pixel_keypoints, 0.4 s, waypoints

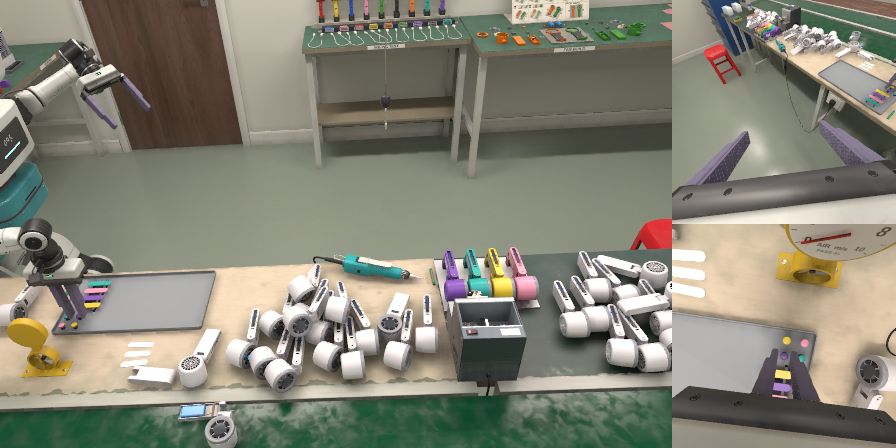R -674 229 1361, 6 79 61, -100 5 4, 22. L -658 -348 1673, 65 75 12, -50 55 -66, 128. Base. Camera 1752, -6 -79 -61

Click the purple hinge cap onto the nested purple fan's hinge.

R225582502248631502236632502 L269293500277351500312323500 B500500500
